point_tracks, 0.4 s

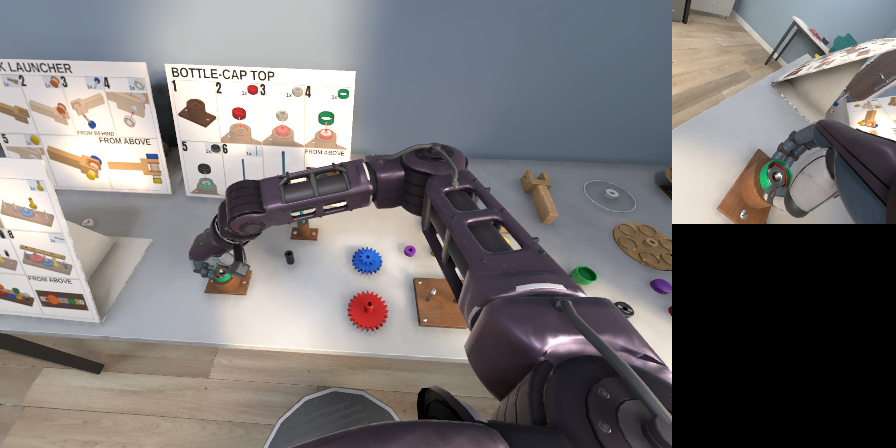R -222 90 526, -1 61 79, -100 -4 3, 26, tips 12 20 104, 22 57 105, 7 59 105, -8 36 48, -18 35 43. Base. Head -16 52. Camera 520, 0 -62 -79
0: (195.1, 233.1, 0.431)
1: (231.7, 270.0, 0.525)
2: (208.2, 268.9, 0.526)
3: (0.012, 0.020, 0.104)
4: (0.022, 0.057, 0.105)
5: (0.007, 0.059, 0.105)
6: (-0.008, 0.036, 0.048)
7: (-0.018, 0.035, 0.043)
base: (0.000, 0.000, 0.000)
head: (-0.281, 0.907)

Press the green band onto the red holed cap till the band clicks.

0: (197.4, 236.6, 0.438)
1: (229.6, 272.4, 0.532)
2: (214.1, 271.7, 0.533)
3: (0.019, 0.058, 0.086)
4: (0.018, 0.036, 0.098)
5: (0.005, 0.039, 0.096)
6: (-0.008, 0.036, 0.047)
7: (-0.018, 0.036, 0.043)
